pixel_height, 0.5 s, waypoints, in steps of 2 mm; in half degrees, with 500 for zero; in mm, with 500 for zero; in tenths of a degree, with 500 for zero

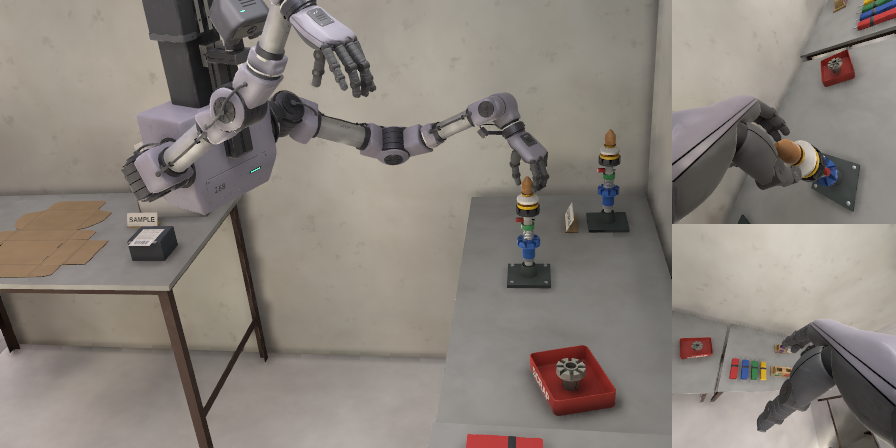R -38 370 1302, 0 100 0, 76 0 -65, 96, tips 15 -12 123, 26 105 124, 5 106 125, -16 106 122, -40 102 103. L 410 877 1889, 0 100 0, -57 0 82, 49, tips 15 -14 124, 23 -78 125, 5 -77 125, -11 -41 66, -27 -37 59. Base. Camera 1912, -6 44 90, 99 13 0

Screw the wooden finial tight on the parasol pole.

R340083771 L526171536500500499515t500508500i501490500m500489500r500500500l500500500 B500500500
